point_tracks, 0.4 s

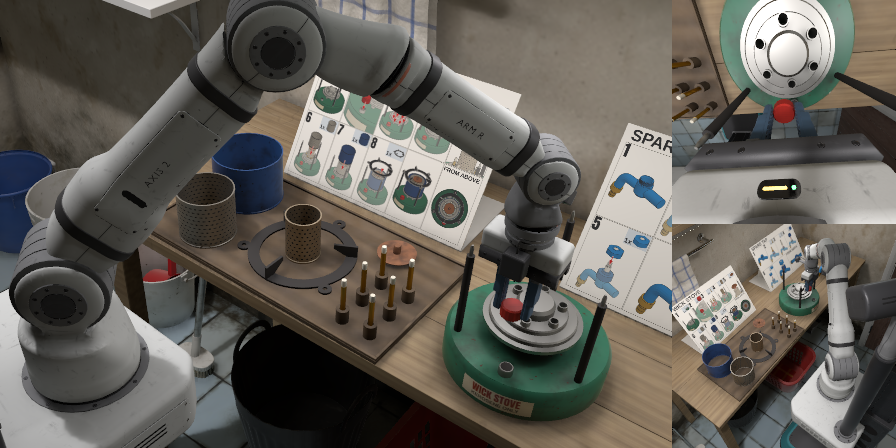R 247 112 1076, -3 80 60, 81 37 -45, 30. Base. Camera 884, 4 -80 -60
0: (528.2, 235.4, 1.004)
1: (496.2, 295.7, 1.087)
2: (529.2, 311.0, 1.065)
base: (0.000, 0.000, 0.000)

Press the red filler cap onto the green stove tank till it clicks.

0: (524.4, 283.5, 1.017)
1: (502.8, 344.8, 1.093)
2: (516.1, 350.9, 1.084)
